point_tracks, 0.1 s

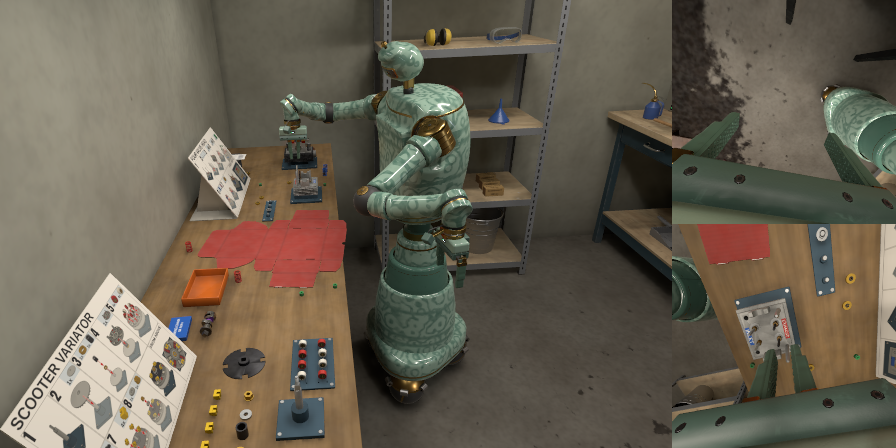R -172 -288 1982, 4 90 44, -100 5 -2, 19. L 323 136 1342, 4 89 46, -24 -43 87, 110. Base. Camera 832, -4 -89 -46
0: (291.8, 126.4, 1.929)
1: (298.6, 154.3, 1.982)
2: (289.4, 154.8, 1.981)
10: (451.4, 233.9, 1.287)
11: (438.6, 259.5, 1.398)
12: (459.2, 283.4, 1.285)
base: (0.000, 0.000, 0.000)

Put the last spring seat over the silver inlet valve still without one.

0: (283.9, 132.0, 1.895)
1: (292.9, 160.1, 1.949)
2: (279.9, 160.8, 1.948)
10: (451.2, 234.1, 1.287)
11: (438.4, 259.7, 1.398)
12: (459.0, 283.6, 1.285)
